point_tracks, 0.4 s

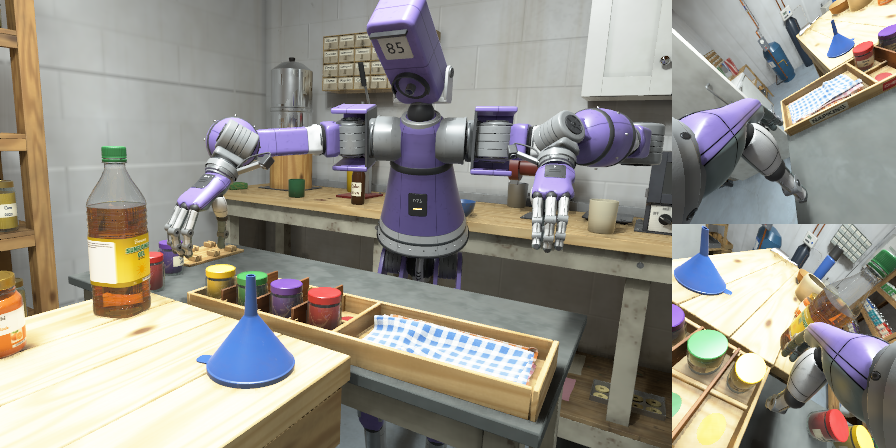R -249 42 903, -3 98 18, -55 14 -83, 69, tips 15 5 124, 21 89 125, 3 89 125, -13 89 122. L 360 27 843, -6 99 10, 39 -7 92, 96, tips 15 12 123, 21 -106 124, 4 -106 125, -12 -107 121. Base. Camera 333, 3 -98 -18
0: (201.9, 181.7, 0.881)
1: (220.9, 241.2, 0.939)
2: (184.4, 249.5, 0.866)
3: (0.015, 0.005, 0.124)
4: (0.021, 0.089, 0.125)
5: (0.003, 0.089, 0.125)
6: (-0.013, 0.089, 0.122)
10: (546.2, 170.2, 0.830)
11: (539.0, 235.5, 0.896)
12: (539.5, 242.1, 0.789)
13: (0.015, 0.012, 0.123)
14: (0.021, -0.106, 0.124)
15: (0.004, -0.106, 0.125)
16: (-0.012, -0.107, 0.121)
base: (0.000, 0.000, 0.000)

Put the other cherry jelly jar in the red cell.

0: (170.3, 179.1, 0.932)
1: (190.4, 235.6, 0.990)
2: (153.4, 243.1, 0.917)
4: (0.021, 0.090, 0.125)
5: (0.003, 0.090, 0.125)
10: (546.2, 170.2, 0.830)
11: (539.0, 235.5, 0.896)
12: (539.5, 242.2, 0.789)
15: (0.004, -0.107, 0.125)
